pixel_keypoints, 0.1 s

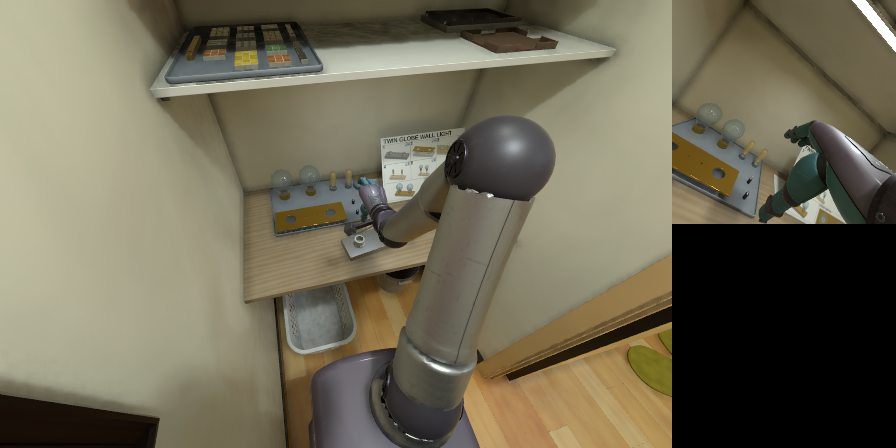R 79 -73 821, -14 7 99, -18 -98 4, 96, tips 15 -12 123, 21 106 124, 4 106 125, -13 107 122, -28 104 102. Base. Camera 1694, 0 -66 -75

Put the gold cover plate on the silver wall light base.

R532468535t500500500i500500500r500500500
